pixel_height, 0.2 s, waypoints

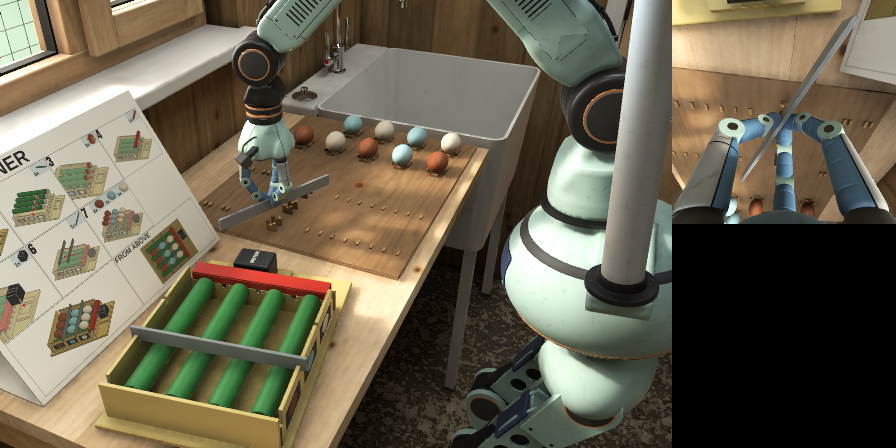R -115 568 961, 1 100 -1, -67 1 74, 2, tips 0 -12 146, 6 4 145, -6 4 145. Base. Camera 650, 0 55 84, 100 0 0

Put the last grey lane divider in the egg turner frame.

R264207087499519500498t500508496i491494494m509494494
